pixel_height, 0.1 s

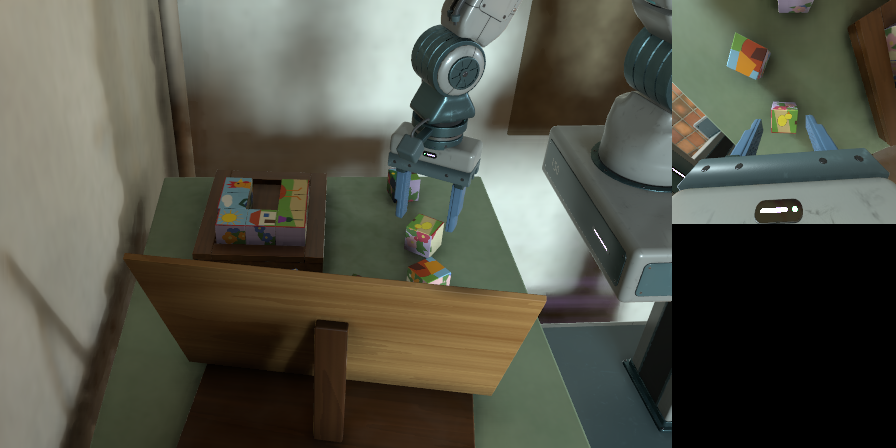R 140 554 799, -1 100 0, -90 -1 43, 62. Camera 612, 2 58 81, 100 -3 0

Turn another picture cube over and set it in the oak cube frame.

R424222043500513500500
